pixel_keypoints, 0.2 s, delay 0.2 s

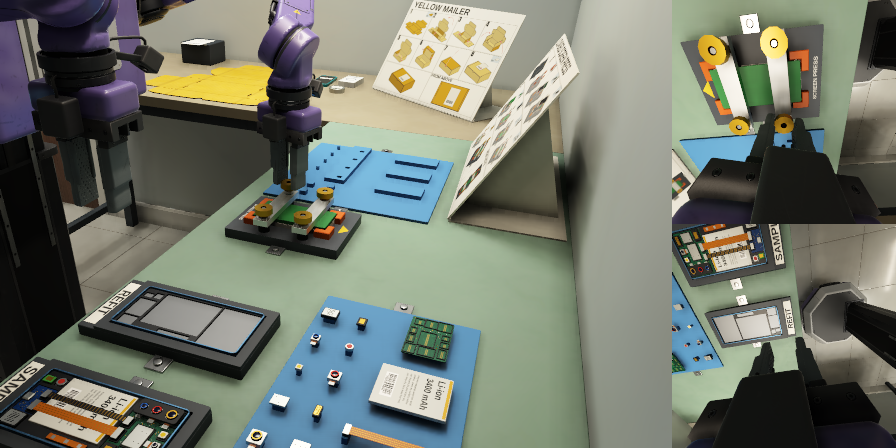R -254 -31 593, -4 89 46, -95 -18 27, 33. L -77 -75 903, -4 88 47, -81 -30 50, 27. Base. Camera 411, 4 -89 -46

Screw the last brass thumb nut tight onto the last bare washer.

R247291498287462498247451498 L452326500453429496451436503 B500500500
